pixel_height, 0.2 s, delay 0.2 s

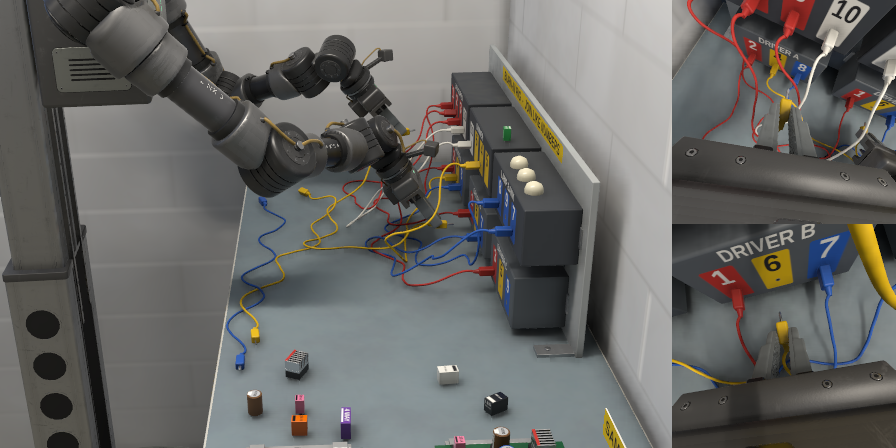R 180 757 1713, 58 81 2, 2 1 -100, 13. L 119 633 1913, 63 76 15, 23 0 -97, 13. Base. Camera 813, -1 41 91, 100 2 0

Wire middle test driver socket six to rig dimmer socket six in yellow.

R448219055500500499487 L397127180500500500487 B500500500
